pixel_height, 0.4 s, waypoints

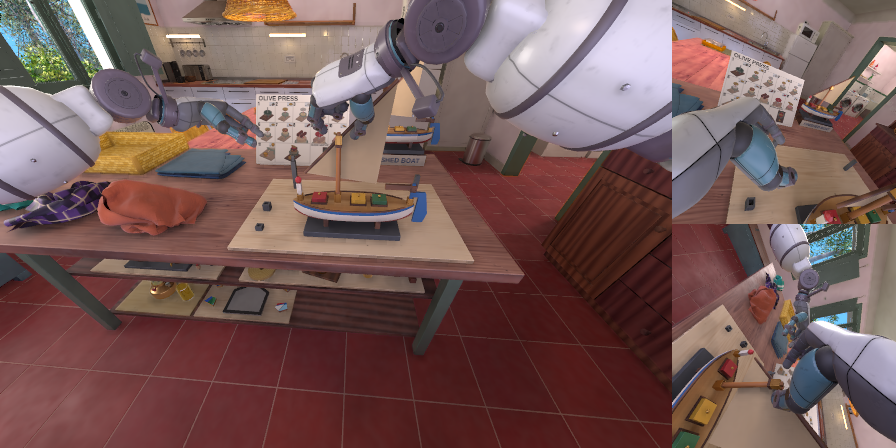R 6 126 487, -1 75 66, -98 -12 13, 28, tips 21 25 153, 22 91 155, 9 54 93. L -217 173 607, 83 56 3, 2 2 -100, 31, tips 21 -23 153, 22 -93 155, 9 -55 93. Base. Camera 411, 0 61 80, 100 0 0

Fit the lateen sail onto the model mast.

R338129286500500500499t500500500i500500501m500500501 L252135237500500500501t500500500i500501500m500500500 B500500500
